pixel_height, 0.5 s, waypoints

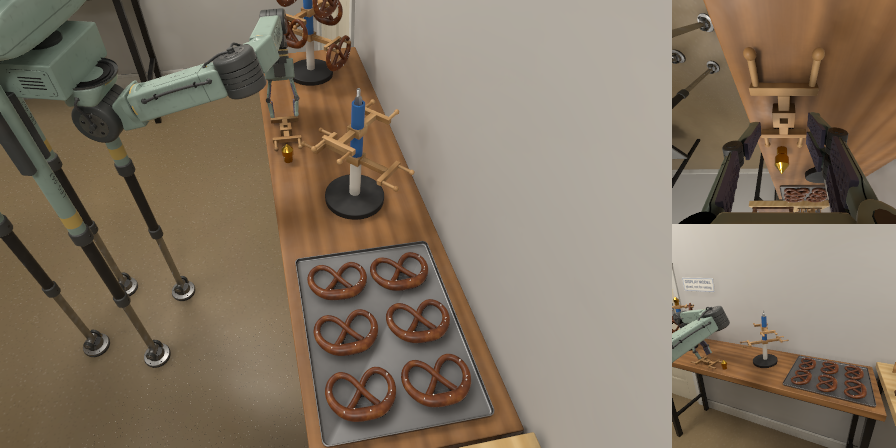R -158 809 1181, 7 88 -46, 99 0 15, 58. Base. Camera 871, 0 74 67, 100 0 0

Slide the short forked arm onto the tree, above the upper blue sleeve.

R285123028500500500500 B500500500
